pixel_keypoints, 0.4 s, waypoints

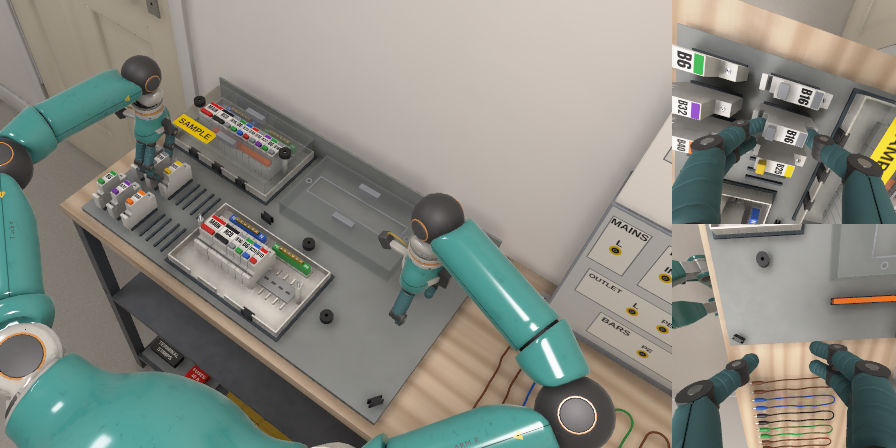R 127 131 1082, -5 59 81, 60 -63 50, 55, tips 0 -37 146, 12 36 147, -12 36 147. L -373 -135 1385, -6 59 80, 39 -73 57, 44, tips 0 29 146, 12 -26 147, -12 -38 147. Base. Camera 1126, 6 -59 -80

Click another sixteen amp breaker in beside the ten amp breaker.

R586558500562641499588592501t500501500i500500500m500500500 L315340496331390493318412499t500487495i500523492m500500500 B500500500
